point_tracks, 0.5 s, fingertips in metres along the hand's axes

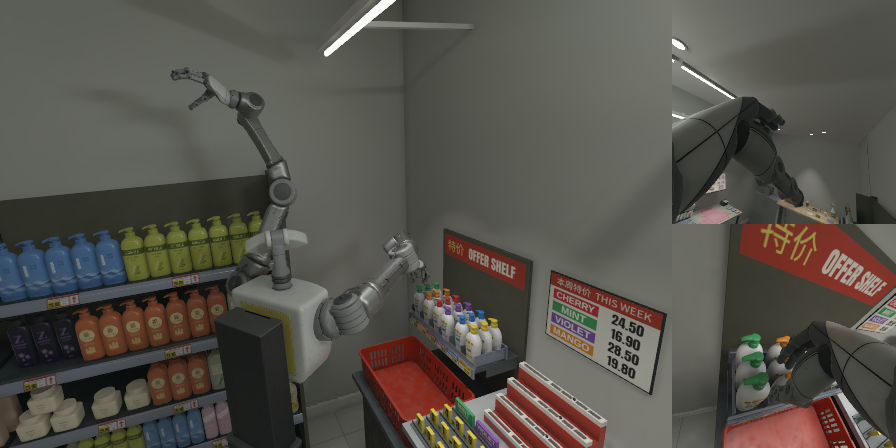R 417 283 1749, 17 90 39, 95 -5 -31, 35, tips 14 25 134, 26 76 136, 7 76 135, -11 44 71. L -524 -461 1192, -96 26 -5, 11 58 81, 104, tips 9 10 133, 25 -112 135, 6 -113 135, -11 -113 131. Base. Camera 1855, -7 -97 -25
0: (415.3, 258.3, 1.702)
1: (411.8, 278.8, 1.757)
2: (422.9, 278.8, 1.740)
3 thumb: (0.014, 0.025, 0.134)
4 index: (0.026, 0.076, 0.136)
5 middle: (0.007, 0.076, 0.135)
6 ring: (-0.011, 0.044, 0.071)
10: (217.5, 81.3, 1.198)
11: (191.5, 104.9, 1.242)
12: (174.7, 72.9, 1.142)
13 thumb: (0.009, 0.010, 0.133)
14 index: (0.025, -0.112, 0.135)
15 middle: (0.006, -0.113, 0.135)
16 ring: (-0.011, -0.113, 0.131)
base: (0.000, 0.000, 0.000)

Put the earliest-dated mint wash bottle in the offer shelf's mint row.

0: (407.5, 260.1, 1.638)
1: (400.0, 281.2, 1.690)
2: (410.9, 284.1, 1.664)
3 thumb: (0.014, 0.024, 0.134)
4 index: (0.025, 0.077, 0.136)
6 ring: (-0.011, 0.043, 0.070)
10: (217.5, 81.2, 1.198)
11: (191.5, 104.8, 1.242)
12: (174.7, 72.9, 1.142)
